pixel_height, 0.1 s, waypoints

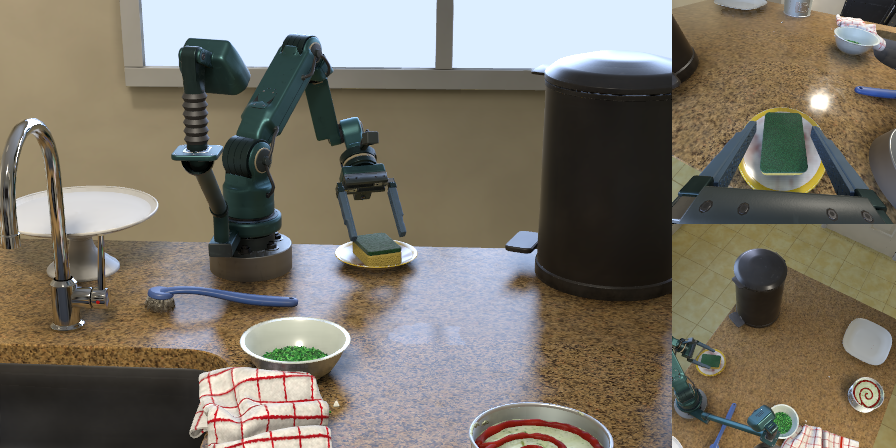R 68 663 1910, 19 61 -77, -97 0 -24, 80. Camera 720, 0 32 95, 100 1 0

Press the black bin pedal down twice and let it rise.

R388211093500500500486
